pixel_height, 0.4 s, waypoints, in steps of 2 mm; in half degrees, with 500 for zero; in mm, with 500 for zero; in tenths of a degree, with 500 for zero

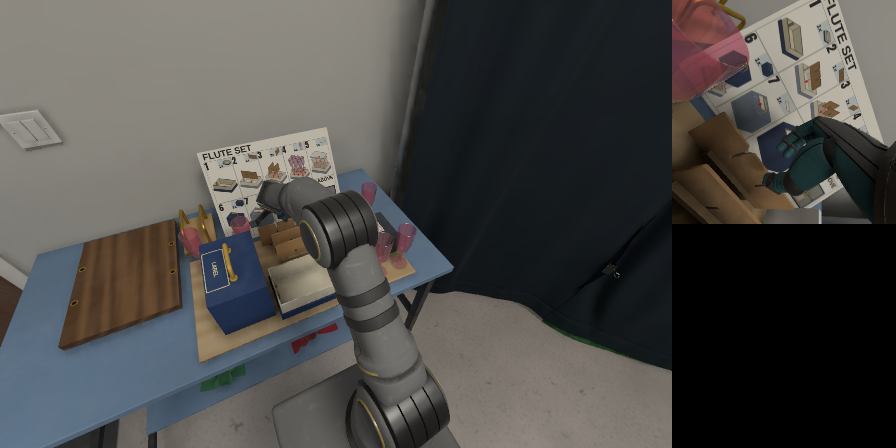R -164 576 617, 20 96 19, -42 -9 91, 33, tips 13 17 104, 18 62 106, 3 62 105. Base. Camera 1512, 0 71 71, 100 0 0

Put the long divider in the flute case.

R284220453499500501484t500508500i500489500m500491500 B500500500
